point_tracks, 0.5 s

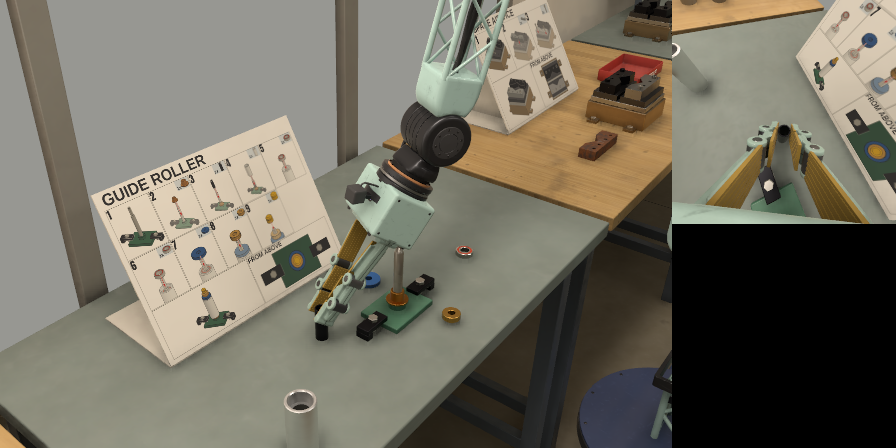R -17 137 1232, -50 82 28, -34 -48 81, 22. Camera 816, -1 -86 -52
0: (361.7, 246.6, 1.199)
1: (329.0, 312.7, 1.215)
2: (320.7, 298.2, 1.249)

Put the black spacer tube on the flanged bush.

0: (366.7, 238.8, 1.195)
1: (331.5, 301.3, 1.220)
2: (327.5, 294.5, 1.236)
